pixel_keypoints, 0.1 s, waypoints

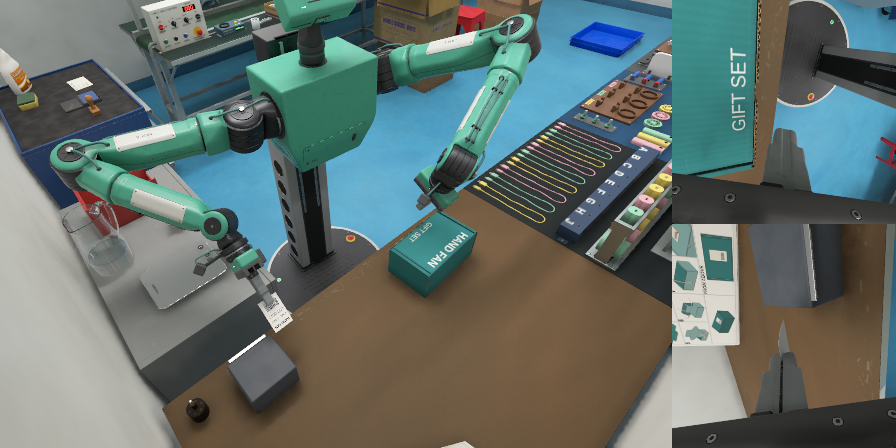R -160 177 921, 53 85 5, -40 19 90, 0. L 239 -53 1097, -21 41 89, -58 -78 23, 0. Base. Camera 931, -5 -69 -72

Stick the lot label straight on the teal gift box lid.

R429537498457602504455602497 L603437500581464500587476498 B499500500
